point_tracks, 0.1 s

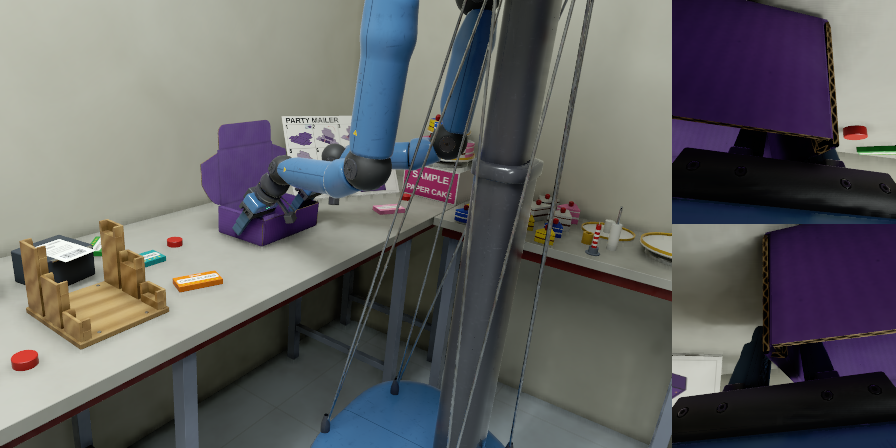R -117 -51 1668, -51 62 59, -58 26 -77, 32. L -252 8 1477, -55 64 54, -54 22 -81, 32. Camera 559, 6 -94 -34
0: (316.0, 180.2, 1.597)
1: (302.2, 204.3, 1.688)
2: (291.5, 208.3, 1.648)
10: (263.5, 196.7, 1.412)
11: (235.9, 228.2, 1.456)
12: (248.9, 223.9, 1.498)

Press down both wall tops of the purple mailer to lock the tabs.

0: (315.0, 180.9, 1.596)
1: (301.4, 204.9, 1.688)
2: (290.8, 209.1, 1.648)
10: (262.8, 197.3, 1.412)
11: (235.3, 229.0, 1.455)
12: (248.1, 224.7, 1.497)
